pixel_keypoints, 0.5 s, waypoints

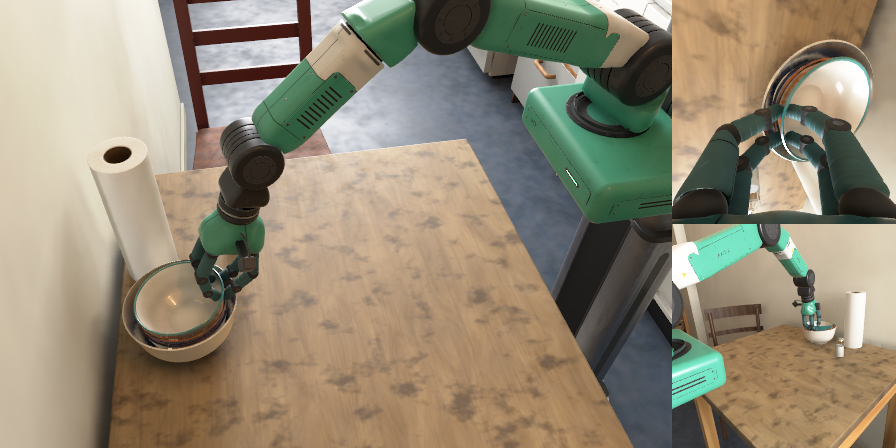R -183 95 945, -29 75 60, -88 4 -47, 0, tips 19 -7 145, 18 8 146, -18 8 147, -18 -8 146. Camera 841, 0 -70 -72

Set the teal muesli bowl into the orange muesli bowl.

R396496489396579496368583483t500487500i500514500m500513500r500487500
